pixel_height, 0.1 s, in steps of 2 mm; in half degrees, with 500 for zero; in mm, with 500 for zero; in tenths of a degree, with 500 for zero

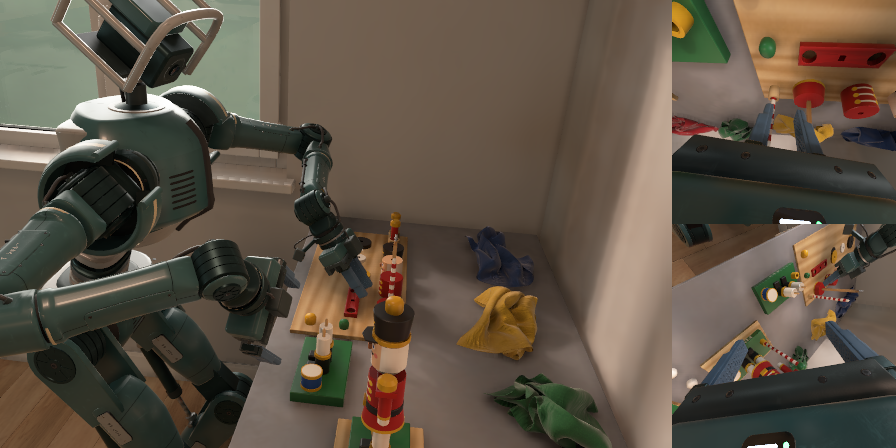R -55 522 789, 33 73 60, 18 -67 72, 110. L 94 670 1154, 57 81 -14, 32 -6 95, 30. Base. Camera 1501, 2 41 91, 100 -5 0

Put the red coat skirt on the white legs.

R281319489 L367286407494485495500 B500500500
